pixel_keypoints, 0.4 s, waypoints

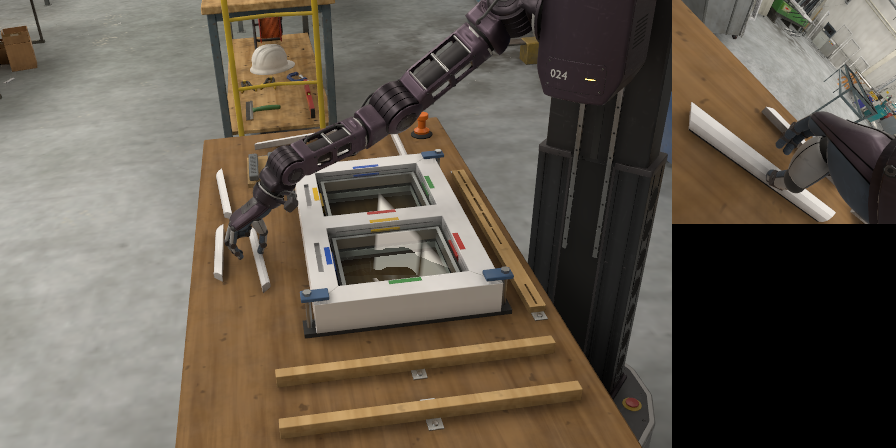R -179 56 1487, 6 85 52, -98 16 -15, 29, tips 12 18 104, 20 59 105, 5 59 105, -8 34 56, -18 33 51. Base. Camera 1675, -5 -85 -52

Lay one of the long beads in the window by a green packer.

R420451498428527496408527495t501501500i500500501m499501500r499500499l500500500 B500500500
